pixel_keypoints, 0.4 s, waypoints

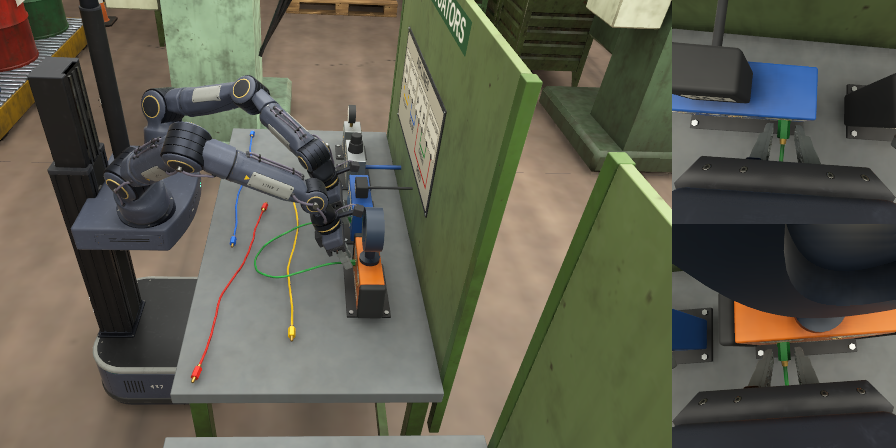R 29 93 1433, 38 72 59, 5 62 -79, 30. L 25 -22 1580, 38 72 58, 2 62 -79, 30. Base. Camera 1027, 5 -79 -62

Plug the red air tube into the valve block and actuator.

R466476451487524446483543445 L472405469491459477486444477 B500500500
